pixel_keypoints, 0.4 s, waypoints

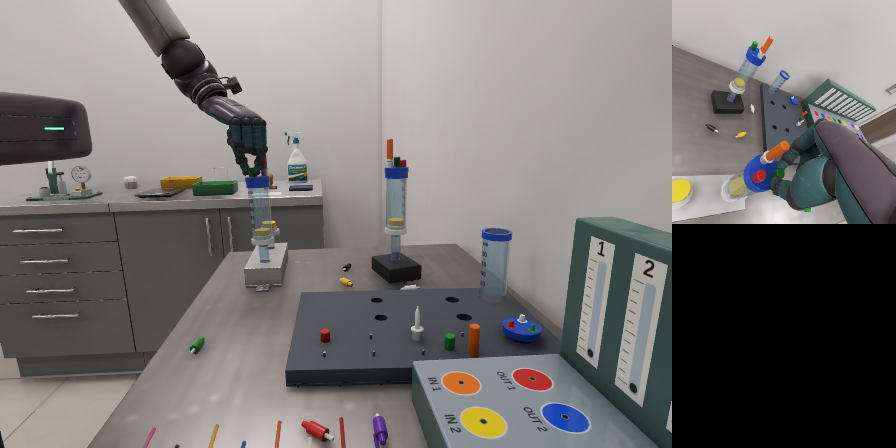R -157 -105 731, 10 98 18, 88 0 -47, 1, tips 15 34 124, 16 57 126, 7 44 67, -10 41 59, -21 40 54. Base. Camera 290, -3 -97 -23

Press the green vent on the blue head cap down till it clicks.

R401322513409420506415419510t501506499i501495498m500500500r501500500l501500500
